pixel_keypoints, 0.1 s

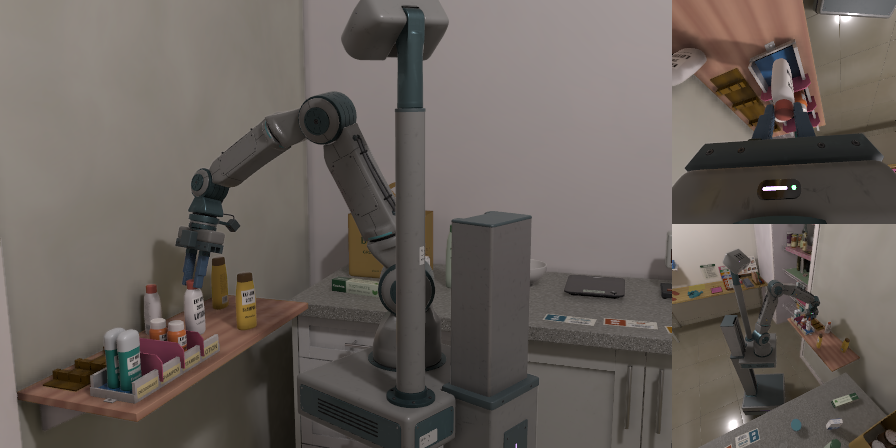R -327 131 1606, -17 98 -6, 78 9 -61, 27. Base. Camera 1501, -2 -98 -17

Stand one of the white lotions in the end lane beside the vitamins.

R365509495351585492363588496
